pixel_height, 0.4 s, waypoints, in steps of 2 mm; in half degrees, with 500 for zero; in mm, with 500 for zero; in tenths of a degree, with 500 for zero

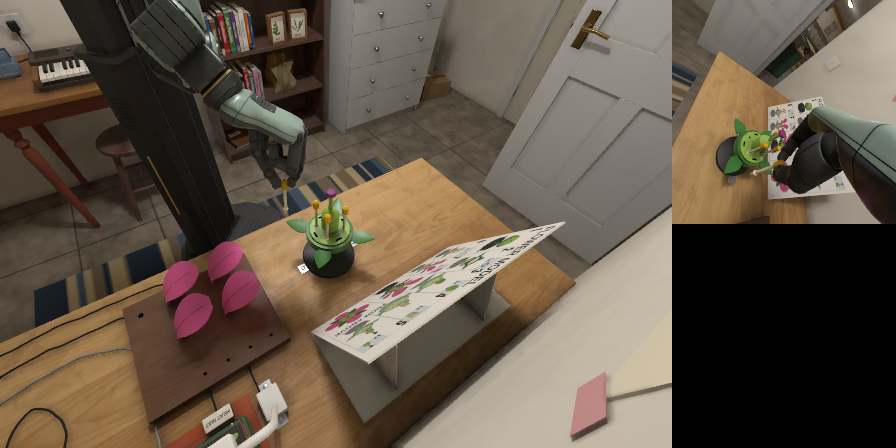R -80 390 416, 5 97 -25, 100 -3 6, 0, tips 19 43 148, 22 69 150, 8 54 76, -13 51 68. Base. Camera 1470, 3 78 63, 100 -4 0

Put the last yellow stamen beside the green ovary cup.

R321161540501479500500t501513495i502487495m500500500r500499501 B500500500
